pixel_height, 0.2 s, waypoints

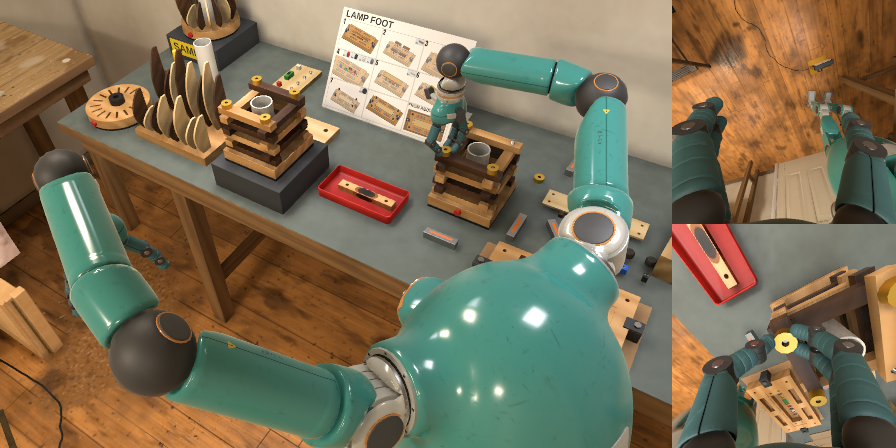R 210 926 1112, 0 100 0, 83 0 55, 16, tips 0 -17 145, 12 15 146, -12 17 146. L -391 754 601, 0 100 1, 84 -1 54, 126, tips 0 75 145, 12 -74 147, -12 -74 147. Base. Camera 1112, -4 73 69, 100 5 0

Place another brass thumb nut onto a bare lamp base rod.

R444148183500559499485t500519492i500488496m500482493 L118282358 B500500500
